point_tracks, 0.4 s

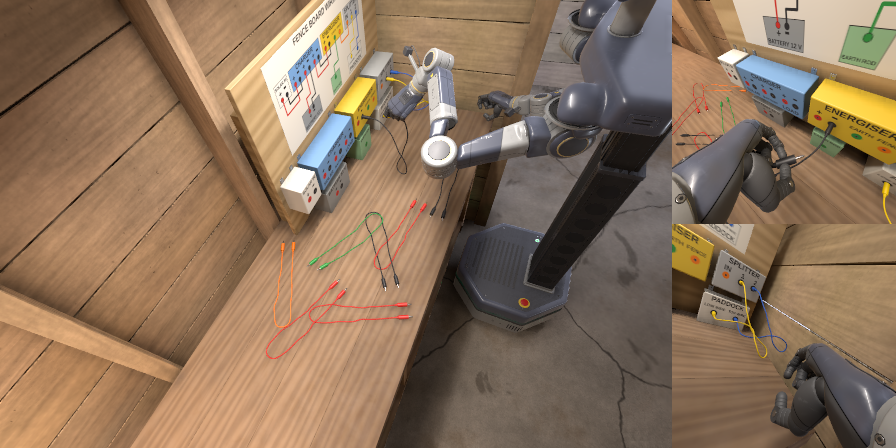R 589 -451 1397, -29 27 92, -44 -89 12, 11, tips 17 29 106, 18 65 108, 6 43 74, -10 40 66, -21 39 60. L 210 -386 1204, 8 12 99, 82 -58 1, 1, tips 18 -34 107, 20 -56 108, 7 -45 63, -10 -43 56, -22 -42 51. Base. Camera 1047, -16 -57 -81
0: (502.4, 93.4, 1.287)
1: (482.4, 114.8, 1.395)
2: (478.7, 108.4, 1.399)
3: (0.017, 0.029, 0.106)
4: (0.018, 0.065, 0.108)
5: (0.006, 0.043, 0.074)
6: (-0.010, 0.040, 0.066)
7: (-0.021, 0.039, 0.060)
10: (398.8, 95.4, 1.085)
11: (397.7, 110.4, 1.204)
12: (392.8, 113.9, 1.204)
13: (0.018, -0.034, 0.107)
14: (0.020, -0.056, 0.108)
15: (0.007, -0.045, 0.063)
16: (-0.010, -0.043, 0.056)
17: (-0.022, -0.042, 0.051)
base: (0.000, 0.000, 0.000)

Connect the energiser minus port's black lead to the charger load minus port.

0: (502.4, 93.4, 1.287)
1: (482.4, 114.8, 1.396)
2: (478.7, 108.4, 1.399)
10: (389.3, 116.3, 1.098)
11: (383.0, 129.2, 1.218)
12: (380.1, 133.8, 1.215)
13: (0.019, -0.039, 0.104)
14: (0.020, -0.051, 0.105)
17: (-0.021, -0.042, 0.051)
